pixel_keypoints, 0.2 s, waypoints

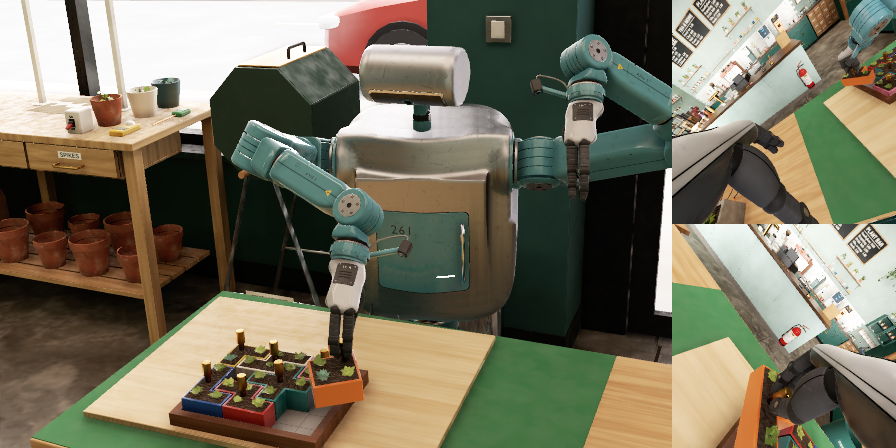R 13 199 1449, -6 95 32, -26 29 -92, 7, tips 14 37 124, 24 58 126, 6 59 125. L 417 -75 1564, 5 93 35, 20 -36 91, 96, tips 15 12 123, 21 -106 124, 4 -106 125. Base. Camera 861, -6 -93 -36

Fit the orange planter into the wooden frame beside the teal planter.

R502581499499680496492687501t504519493i497488495m499490495 L739335500 B500500500
